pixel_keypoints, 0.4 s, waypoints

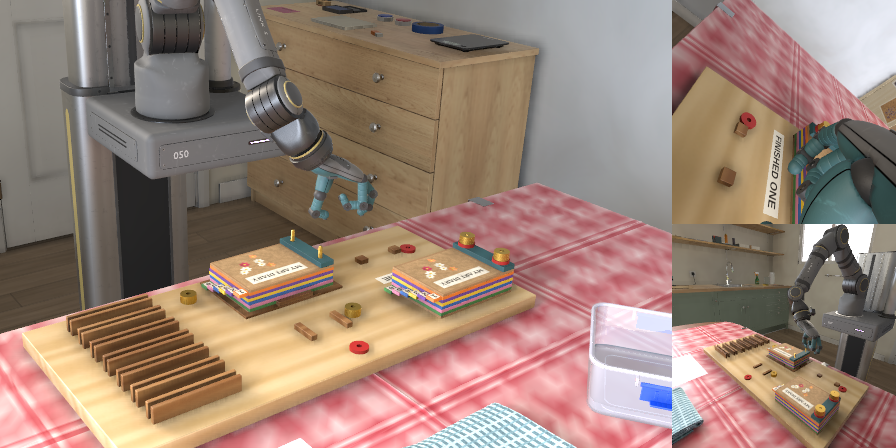R 10 -9 1269, -1 91 41, 96 -11 27, 28, tips 13 12 91, 13 68 92, 6 37 63. Base. Camera 600, 4 -92 -39

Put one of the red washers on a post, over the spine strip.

R541368529525477535551480520t500505499i501493497m500500500 B500500500
